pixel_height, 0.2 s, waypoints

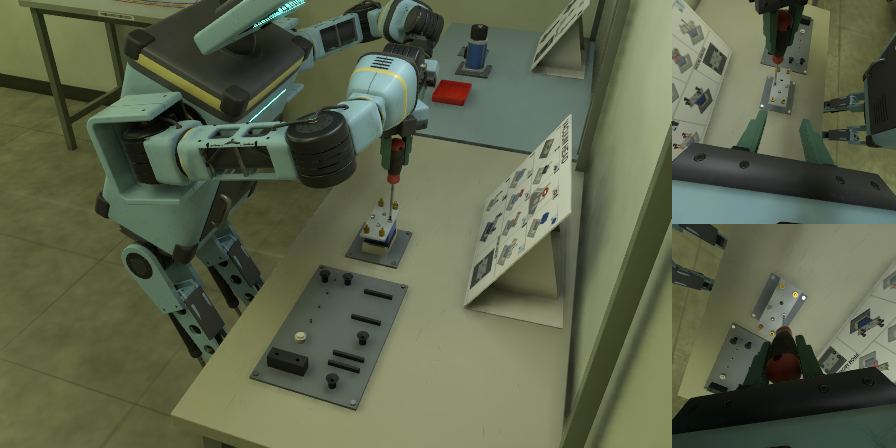R 128 626 1131, 0 100 2, 91 0 41, 33. L 156 593 1300, -23 75 -62, -94 0 35, 46. Base. Camera 856, 0 57 82, 100 -1 0

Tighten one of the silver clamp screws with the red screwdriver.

R393161225501558501468 L402110263501500500500 B500500500
